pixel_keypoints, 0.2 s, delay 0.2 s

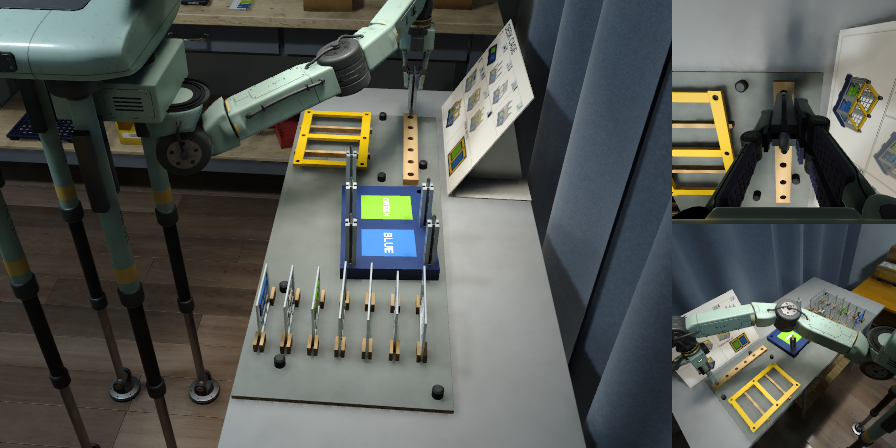R 200 -371 1768, 0 78 62, 100 5 -6, 21. Base. Camera 1767, 0 -78 -62

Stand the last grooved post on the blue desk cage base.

R579215497570280497583281498
